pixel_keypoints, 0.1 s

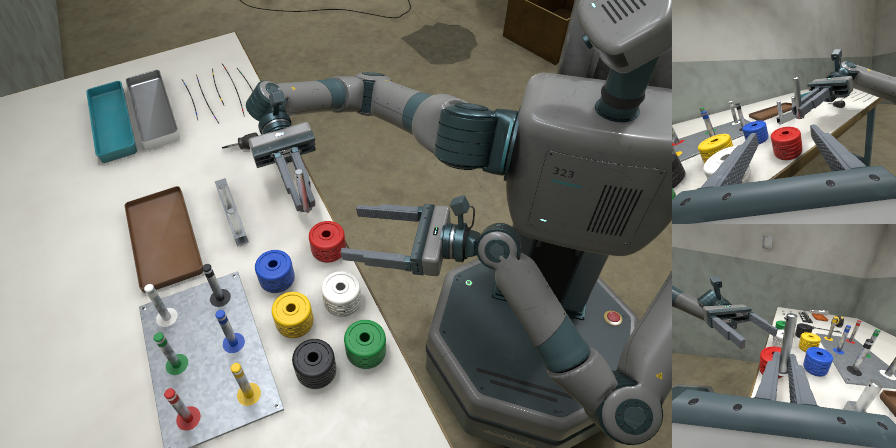R -62 -44 1086, 34 85 -41, -94 31 -15, 15. L 37 15 1038, -94 -9 34, 28 -75 60, 96. Camera 875, -9 -64 -76

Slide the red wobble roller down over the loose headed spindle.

R449393500472463499463467501 L580521504525480502510546506
